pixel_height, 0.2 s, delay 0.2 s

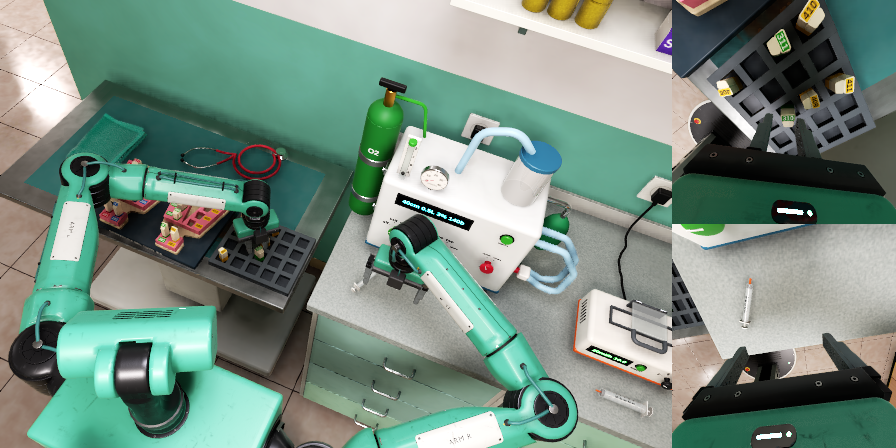R 236 992 542, 0 100 0, 93 0 -37, 110. L -90 1177 753, 0 100 -1, 91 1 40, 33. Camera 1248, 9 81 58, 99 -11 0

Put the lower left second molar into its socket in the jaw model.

R391287257500500500500 L256245068501497500500
